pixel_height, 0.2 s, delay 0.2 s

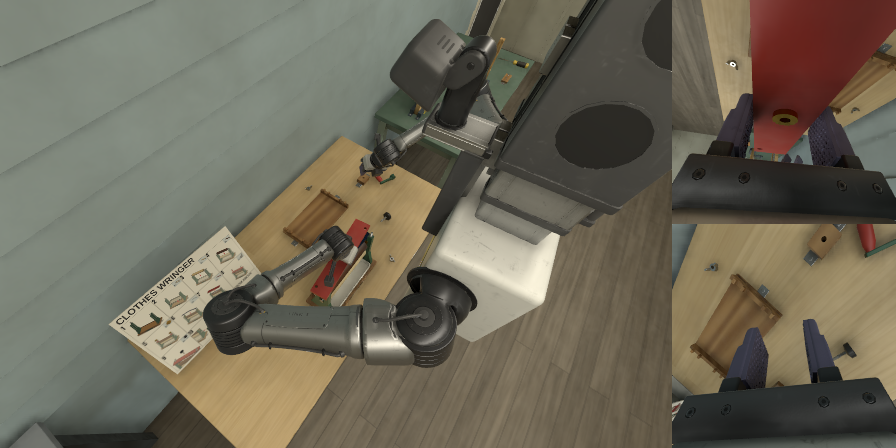R 167 974 867, -26 91 34, 95 18 25, 38. L 62 927 470, 17 94 30, -87 0 49, 56. Base. Camera 1203, 4 85 53, 100 -4 0

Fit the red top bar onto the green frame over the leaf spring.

R367169230 L347251258500514500490 B500500500
